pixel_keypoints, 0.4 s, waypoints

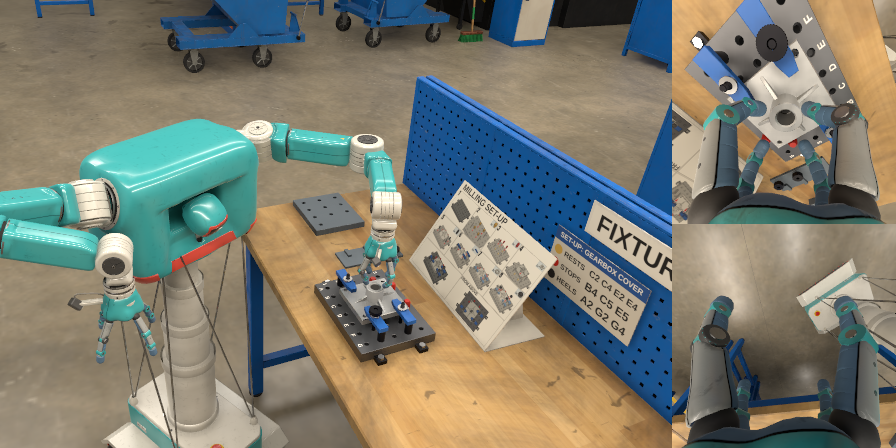R -445 241 1290, -7 84 53, 48 -44 76, 126, tips 0 -73 123, 72 0 123, 0 72 123, -72 0 123. L 107 137 1574, -6 85 52, -84 24 -49, 54, tips 0 34 123, 34 0 123, 0 -34 123, -34 0 123. Base. Camera 1079, 6 -85 -53

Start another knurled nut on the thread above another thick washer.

R285602500265698500316639500t500500500i500500500m500500500r500500500 L544478583533540578546526582t500500500i501500500m500500500r500500500 B500500500
